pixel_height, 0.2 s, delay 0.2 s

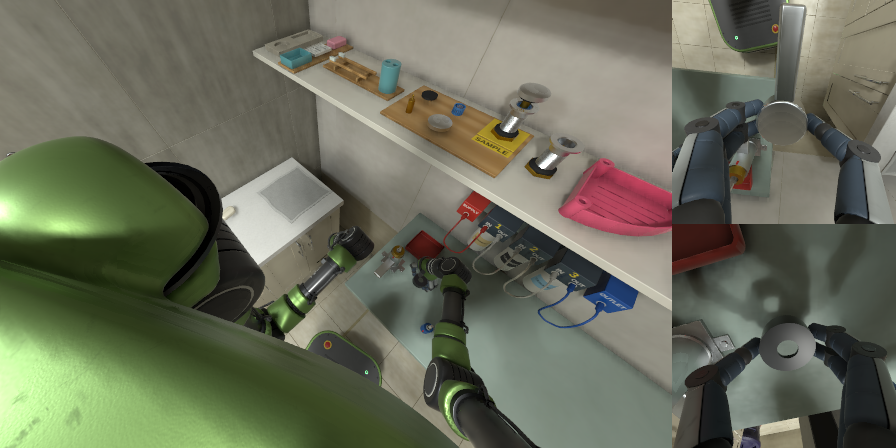R 354 931 304, 3 100 -5, 56 -6 -82, 47, tips 0 -31 144, 12 34 146, -12 34 146. L 17 786 328, 4 100 -4, -68 6 73, 41, tips 0 29 145, 12 -30 146, -12 -28 146. Base. Camera 976, 0 85 53, 100 0 0

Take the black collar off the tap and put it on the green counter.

R417281019500503500485t500539481i500464487m500464487 L340260190500500500485t500474491i500523493m500521494
